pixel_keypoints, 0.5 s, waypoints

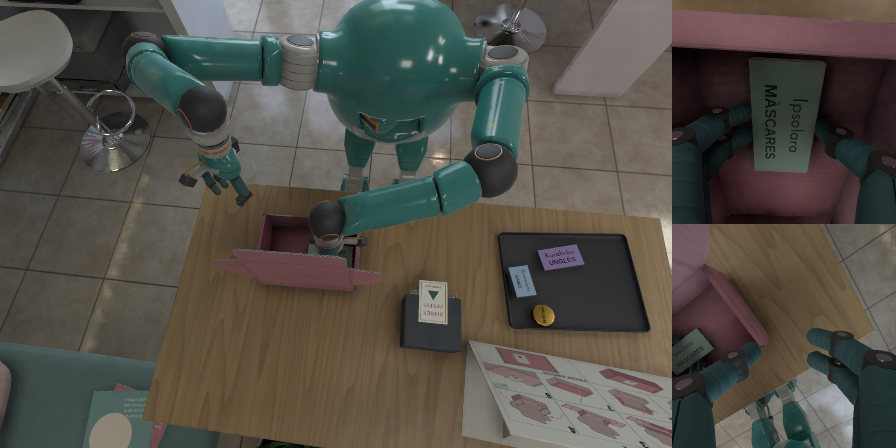R -225 -65 789, -7 49 87, -80 -55 25, 40, tips 0 -29 145, 12 28 147, -12 28 146. L -15 76 908, 0 35 94, -9 93 -35, 53, tips 0 35 146, 12 -35 146, -12 -35 147. Base. Camera 891, -5 -37 -93

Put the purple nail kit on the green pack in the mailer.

R382398500405465499383441501t500500500i500500500m500501500 L492522500491572497494519503t500509500i500491500m500491500
